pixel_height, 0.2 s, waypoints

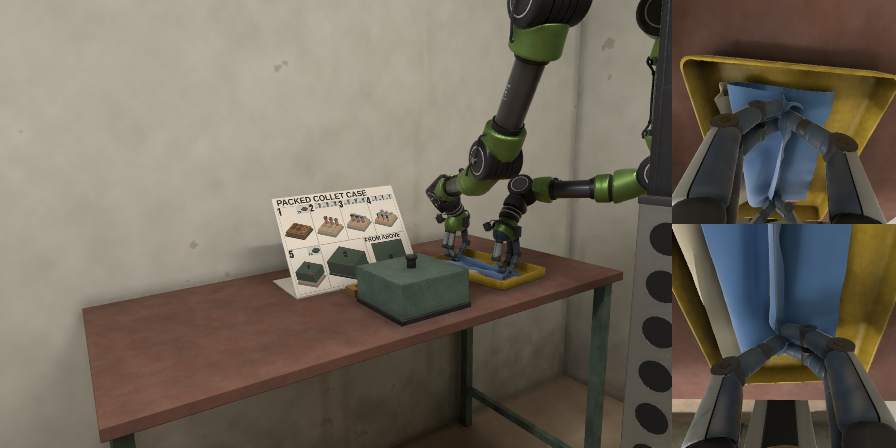R 479 440 1395, -1 100 0, 82 1 57, 0, tips 0 -6 142, 12 6 144, -12 7 144. L 376 441 1554, -1 100 0, 84 1 54, 0, tips 0 7 142, 12 -8 145, -12 -8 145. Base. Camera 474, -1 20 98, 100 4 0

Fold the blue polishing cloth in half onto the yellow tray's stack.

R506267034499500501521t500486504i500515503m500512502 L457254033499500501514t500511503i500492502m500492502 B500500500
